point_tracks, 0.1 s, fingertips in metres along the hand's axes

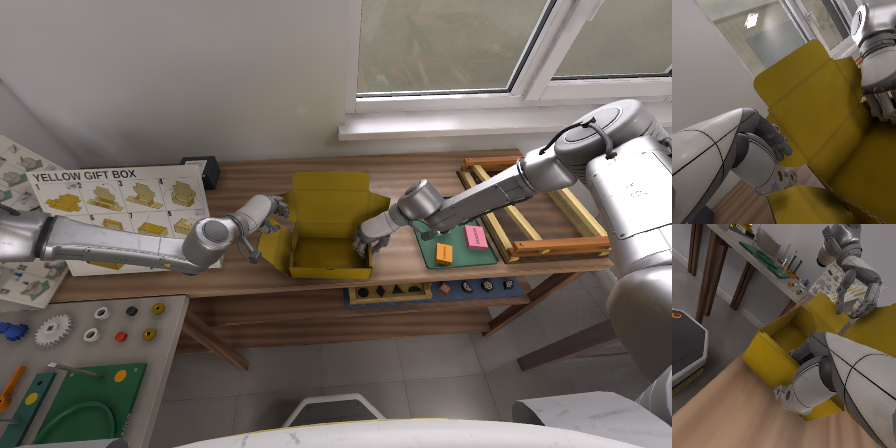R 99 85 801, -6 62 78, -98 10 -15, 3, tips 18 44 132, 25 65 135, 7 62 134, -11 60 130. L -153 -10 735, 20 24 95, -39 91 -15, 22, tips 15 -31 134, 25 -70 136, 7 -70 135, -11 -70 132. Base. Camera 701, 0 -63 -78
0: (375.2, 227.1, 0.707)
1: (371.8, 251.1, 0.803)
2: (364.3, 251.9, 0.799)
3 thumb: (0.018, 0.044, 0.132)
4 index: (0.025, 0.065, 0.135)
5 middle: (0.007, 0.062, 0.134)
6 ring: (-0.011, 0.060, 0.130)
10: (258.8, 206.3, 0.621)
11: (276.2, 226.4, 0.732)
12: (282.6, 212.5, 0.738)
13 thumb: (0.015, -0.031, 0.134)
14 index: (0.025, -0.070, 0.136)
15 middle: (0.007, -0.070, 0.135)
16 ring: (-0.011, -0.070, 0.132)
base: (0.000, 0.000, 0.000)

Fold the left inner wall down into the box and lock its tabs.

0: (375.3, 227.4, 0.708)
1: (371.3, 251.3, 0.803)
2: (364.8, 252.1, 0.800)
3 thumb: (0.010, 0.070, 0.120)
4 index: (0.022, 0.044, 0.126)
5 middle: (0.006, 0.054, 0.130)
6 ring: (-0.011, 0.058, 0.129)
10: (258.3, 207.7, 0.612)
11: (276.0, 227.9, 0.723)
12: (282.5, 213.8, 0.729)
14 index: (0.025, -0.069, 0.136)
16 ring: (-0.011, -0.071, 0.131)
